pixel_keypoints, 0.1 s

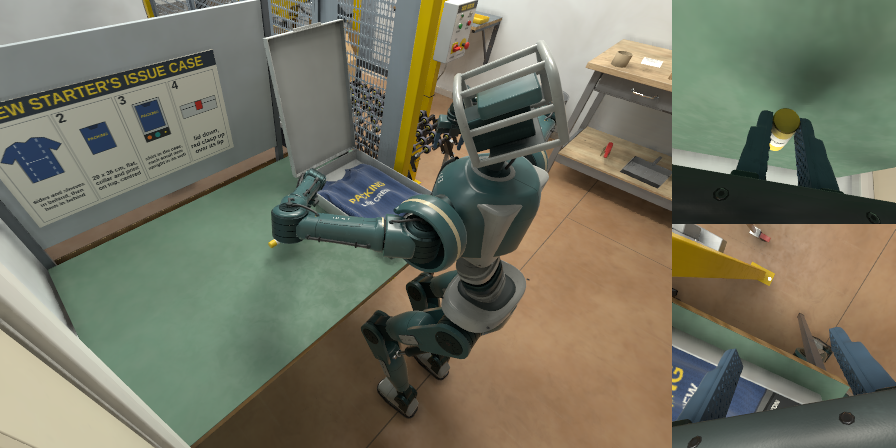R 424 -299 1338, 0 61 80, 99 10 -7, 77. L -170 37 1161, -49 84 22, 68 53 -52, 21. Base. Camera 907, 2 -71 -70

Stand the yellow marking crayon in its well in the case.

R618342500 L464461486451512489444504484 B500500500
